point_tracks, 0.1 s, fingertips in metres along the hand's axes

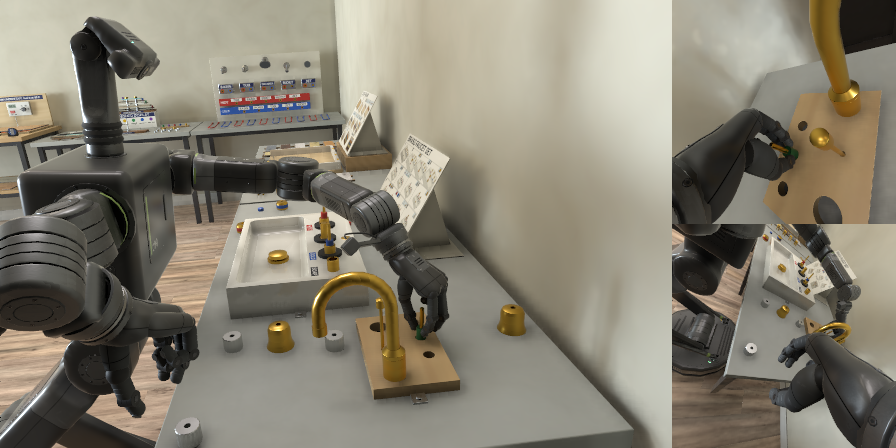R -206 185 544, 7 94 34, 30 -34 89, 42, tips 15 18 124, 24 76 125, 6 76 125, -10 40 66, -22 39 60. L 156 186 876, 7 94 33, -77 -16 62, 10, tips 15 -33 124, 23 -58 125, 7 -58 125, -9 -40 60, -21 -39 55. Base. Camera 519, -6 -94 -33
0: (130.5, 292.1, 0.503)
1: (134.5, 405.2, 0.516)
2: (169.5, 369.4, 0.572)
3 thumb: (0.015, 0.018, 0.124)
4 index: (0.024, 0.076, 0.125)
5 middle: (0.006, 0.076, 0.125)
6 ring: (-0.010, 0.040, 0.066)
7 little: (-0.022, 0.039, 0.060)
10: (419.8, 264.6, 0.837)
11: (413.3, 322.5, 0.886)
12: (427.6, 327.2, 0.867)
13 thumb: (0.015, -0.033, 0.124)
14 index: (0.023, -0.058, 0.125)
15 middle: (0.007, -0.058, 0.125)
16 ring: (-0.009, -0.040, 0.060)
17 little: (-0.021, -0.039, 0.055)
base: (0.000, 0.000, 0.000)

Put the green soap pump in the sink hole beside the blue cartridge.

0: (130.3, 291.9, 0.503)
1: (134.5, 404.9, 0.516)
2: (169.4, 369.3, 0.572)
3 thumb: (0.015, 0.019, 0.124)
4 index: (0.023, 0.075, 0.125)
7 little: (-0.021, 0.039, 0.060)
10: (419.6, 254.9, 0.832)
11: (415.5, 314.5, 0.877)
12: (425.2, 317.5, 0.865)
13 thumb: (0.016, -0.051, 0.118)
14 index: (0.022, -0.049, 0.122)
15 middle: (0.006, -0.048, 0.121)
16 ring: (-0.009, -0.041, 0.057)
17 little: (-0.021, -0.040, 0.053)
